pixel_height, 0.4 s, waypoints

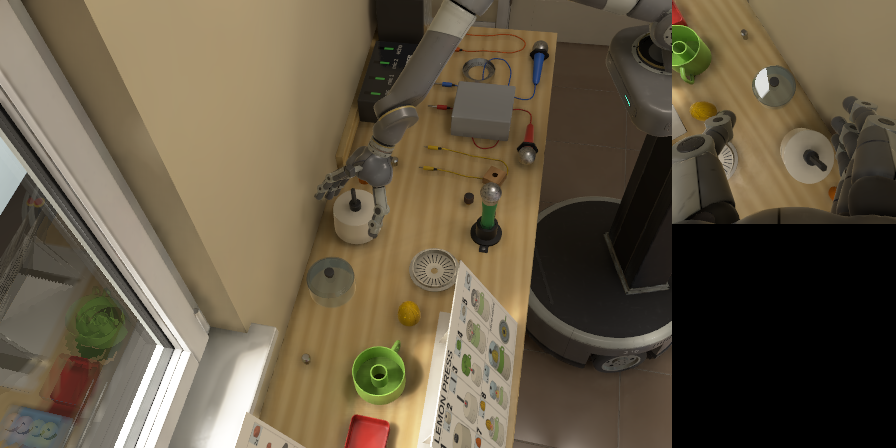R -112 1382 1000, -44 83 -35, -67 -5 74, 133, tips 0 -79 177, 30 86 179, 0 78 179, -30 85 179. Base. Camera 1595, -9 82 57, 99 11 0

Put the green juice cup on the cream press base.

R352270160492476503513t500493499i500498499m500506499r500498499 B500500500
